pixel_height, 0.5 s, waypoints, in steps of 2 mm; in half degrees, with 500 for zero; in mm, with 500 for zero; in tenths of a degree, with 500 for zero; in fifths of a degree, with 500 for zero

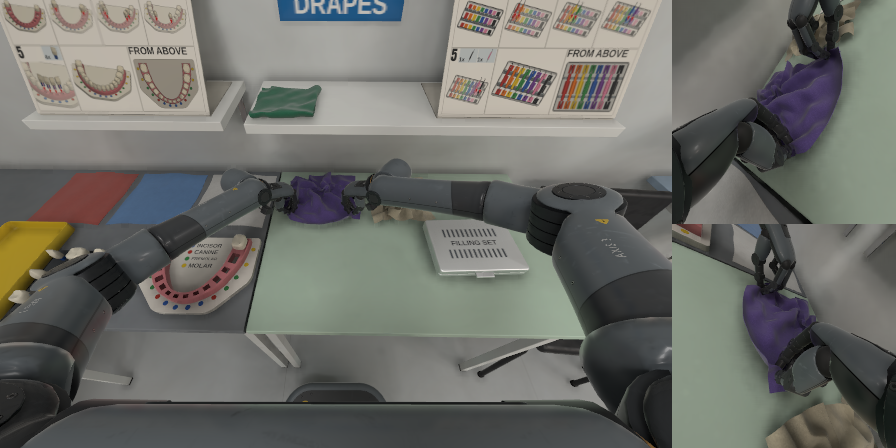R 56 612 533, 0 100 0, -78 0 63, 0, tips 17 40 122, 24 56 124, 6 55 123, -14 43 56. L -158 623 544, 5 100 4, -66 6 -74, 0, tips 17 -43 121, 24 -57 124, 6 -53 122, -14 -42 56. Base. Head 0 52. Camera 1421, 0 79 61, 100 0 0

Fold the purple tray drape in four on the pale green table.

R352210404t501510497i500495498m500496498r500500500 L288208403t501493498i500506498m500502499r500500500 B500500500
